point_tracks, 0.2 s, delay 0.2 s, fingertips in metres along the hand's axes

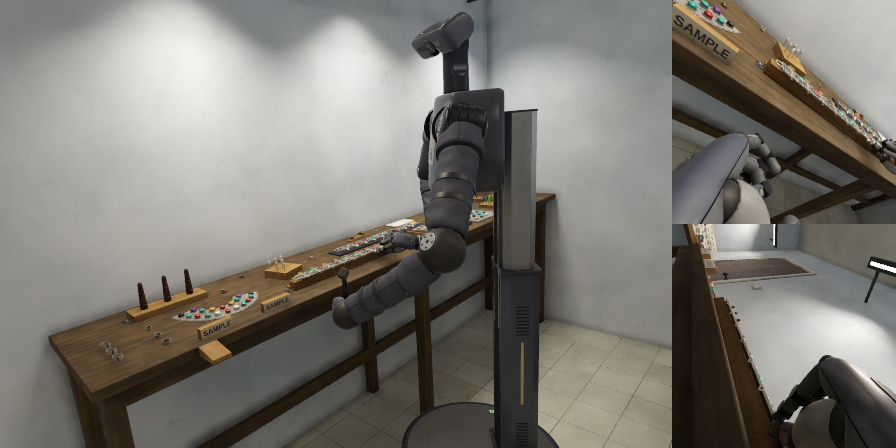R 169 104 1686, -80 38 46, -59 -49 -64, 0, tips 16 39 125, 17 49 125, 6 44 68, -10 41 60, -21 40 55. L 71 227 1294, 64 2 76, 76 -15 -64, 28, tips 16 -17 107, 17 -77 108, 6 -44 74, -10 -40 66, -21 -39 60. Base. Camera 521, -9 -97 -22
0: (406.2, 238.7, 1.631)
1: (380.2, 251.2, 1.692)
2: (377.4, 248.8, 1.680)
3 thumb: (0.016, 0.039, 0.125)
4 index: (0.017, 0.049, 0.125)
5 middle: (0.006, 0.044, 0.068)
6 ring: (-0.010, 0.041, 0.060)
7 little: (-0.021, 0.040, 0.055)
10: (332.9, 304.8, 1.202)
11: (365.8, 299.4, 1.278)
12: (352.8, 300.0, 1.309)
13 thumb: (0.016, -0.017, 0.107)
14 index: (0.017, -0.077, 0.108)
15 middle: (0.006, -0.044, 0.074)
16 ring: (-0.010, -0.040, 0.066)
17 little: (-0.021, -0.039, 0.060)
base: (0.000, 0.000, 0.000)

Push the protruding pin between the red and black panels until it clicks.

0: (406.2, 232.1, 1.621)
1: (380.7, 246.1, 1.682)
2: (377.8, 243.6, 1.670)
3 thumb: (0.015, 0.039, 0.123)
4 index: (0.016, 0.052, 0.125)
5 middle: (0.006, 0.044, 0.070)
6 ring: (-0.010, 0.041, 0.062)
7 little: (-0.021, 0.040, 0.057)
10: (332.1, 304.8, 1.204)
11: (365.0, 299.4, 1.281)
12: (352.1, 300.0, 1.311)
13 thumb: (0.016, -0.017, 0.106)
